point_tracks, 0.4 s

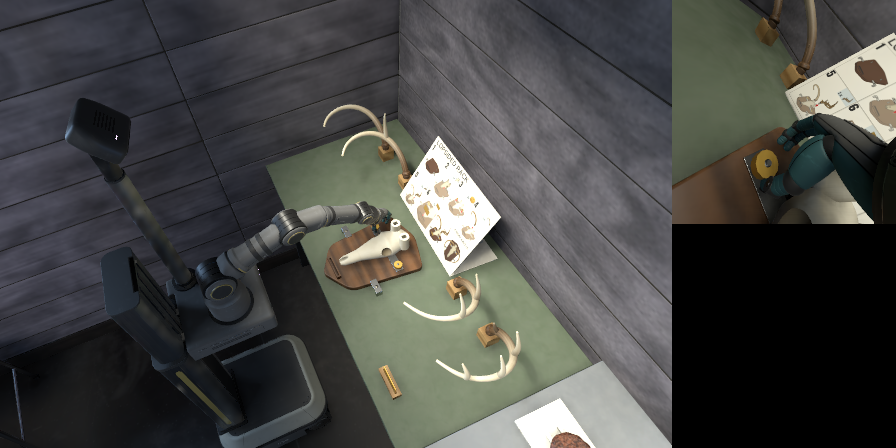R 170 5 1780, 10 61 78, 67 -62 40, 47, tips 11 7 104, 20 66 105, 5 67 105. Base. Camera 1460, -9 -61 -79
0: (378.8, 204.0, 1.685)
1: (374.0, 229.7, 1.766)
2: (385.1, 218.9, 1.793)
3: (0.011, 0.007, 0.104)
4: (0.020, 0.066, 0.105)
5: (0.005, 0.067, 0.105)
base: (0.000, 0.000, 0.000)

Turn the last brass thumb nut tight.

0: (375.4, 204.1, 1.687)
1: (371.9, 228.5, 1.771)
2: (380.5, 220.1, 1.792)
3: (0.019, 0.016, 0.104)
4: (0.020, 0.067, 0.105)
